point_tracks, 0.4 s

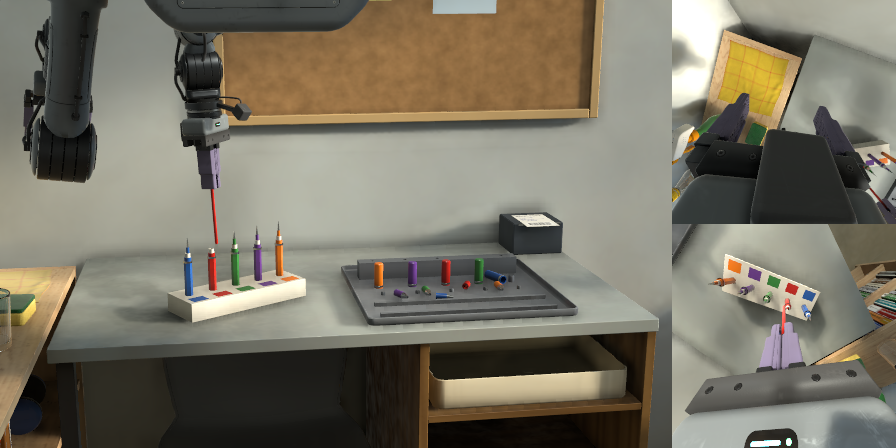R -234 -78 1800, 6 98 21, -36 22 -91, 5. L -546 -178 1877, -23 79 57, 94 5 32, 94. Base. Camera 579, 0 -97 -23
0: (204.0, 117.0, 1.775)
1: (212.8, 179.9, 1.811)
2: (206.5, 182.2, 1.789)
10: (59.7, 78.2, 1.809)
11: (85.3, 134.3, 1.896)
12: (24.6, 129.7, 1.859)
base: (0.000, 0.000, 0.000)

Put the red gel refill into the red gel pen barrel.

0: (198.7, 119.3, 1.772)
1: (211.0, 182.1, 1.806)
2: (204.8, 184.5, 1.784)
10: (59.7, 78.2, 1.809)
11: (85.3, 134.3, 1.896)
12: (24.6, 129.6, 1.859)
